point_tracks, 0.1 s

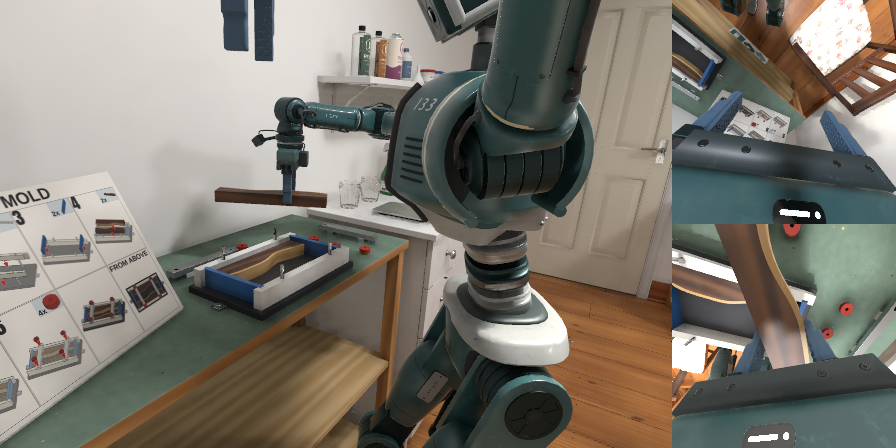R -118 -71 1090, -4 96 29, 5 -28 96, 53. L -86 -183 440, -4 96 28, -4 28 -96, 110. Base. Camera 1262, 4 -96 -28
0: (289.0, 146.9, 1.056)
1: (286.0, 198.1, 1.056)
2: (290.5, 191.7, 1.125)
10: (249.4, -94.5, 0.406)
11: (233.7, 34.4, 0.378)
12: (263.8, 49.6, 0.502)
base: (0.000, 0.000, 0.000)

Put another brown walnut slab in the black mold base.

0: (292.2, 152.6, 1.025)
1: (294.9, 204.9, 1.030)
2: (288.4, 199.0, 1.087)
10: (249.2, -94.2, 0.406)
11: (233.6, 34.9, 0.377)
12: (263.7, 49.9, 0.502)
